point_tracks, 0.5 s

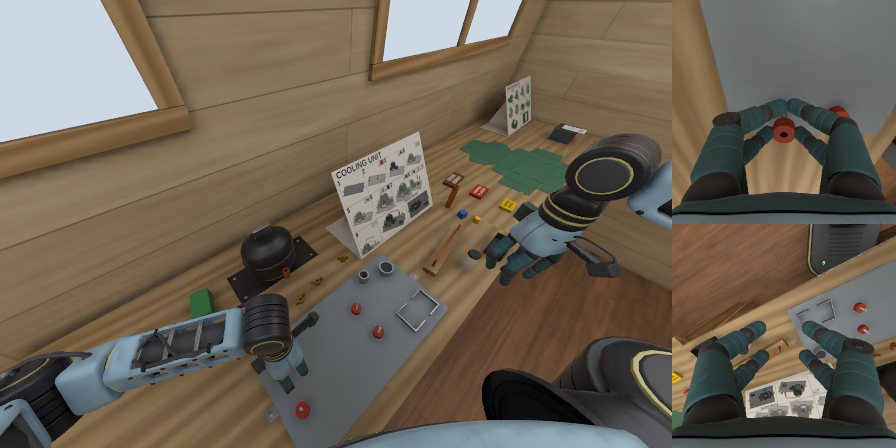R 335 85 431, 0 70 71, -96 19 -19, 36, tips 19 -26 131, 19 27 131, -19 25 131, -19 -26 131. L -108 307 488, -3 72 70, 67 53 -52, 0, tips 19 10 127, 19 -4 125, -19 -18 130, -19 18 130. Base. Camera 619, 0 -70 -72
0: (552.6, 223.7, 0.346)
1: (521.0, 263.9, 0.437)
2: (497.1, 270.6, 0.426)
3: (0.019, -0.026, 0.131)
4: (0.019, 0.027, 0.131)
5: (-0.019, 0.025, 0.131)
6: (-0.019, -0.026, 0.131)
10: (276.8, 345.5, 0.404)
11: (288.0, 367.9, 0.483)
12: (282.9, 360.0, 0.493)
13: (0.019, 0.010, 0.127)
14: (0.019, -0.004, 0.125)
15: (-0.019, -0.018, 0.130)
16: (-0.019, 0.018, 0.130)
base: (0.000, 0.000, 0.000)

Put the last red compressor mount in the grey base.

0: (552.7, 223.8, 0.345)
1: (521.1, 263.9, 0.437)
2: (497.1, 270.6, 0.426)
4: (0.019, 0.026, 0.131)
5: (-0.019, 0.026, 0.131)
10: (278.0, 347.7, 0.414)
11: (288.7, 369.3, 0.492)
12: (283.7, 361.5, 0.503)
13: (0.019, 0.009, 0.127)
14: (0.019, -0.002, 0.124)
15: (-0.019, -0.001, 0.123)
16: (-0.019, 0.001, 0.123)
